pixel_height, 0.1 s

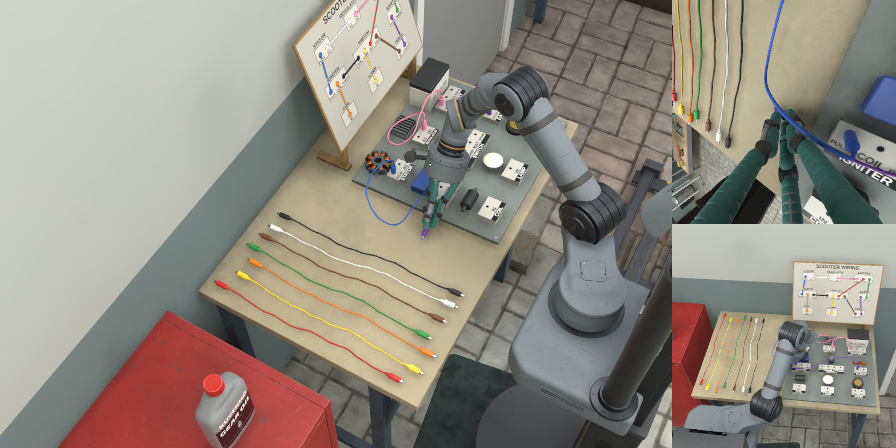R 127 1634 1144, -25 88 -40, -50 23 83, 10. Base. Camera 1653, -5 82 57, 100 6 0

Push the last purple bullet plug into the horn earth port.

R428220024500500500499 B500500500
